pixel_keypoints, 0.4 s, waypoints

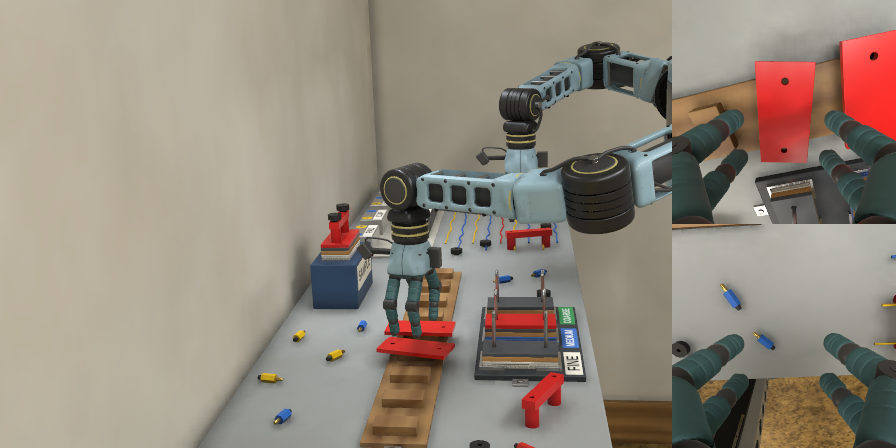R 386 -28 1958, 6 97 24, 22 -25 94, 61, tips 19 -38 131, 19 39 131, -19 38 131, -19 -39 131. L 127 155 1527, 6 97 24, 42 -24 87, 61, tips 19 39 131, 19 -39 131, -19 -39 131, -19 38 131. Base. Camera 596, -6 -97 -24

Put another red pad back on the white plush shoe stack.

R683394500t500500500i500499500m500499500r500500500 L574575507586666508568693505t500500500i500500500m500500500r500500500 B500500500
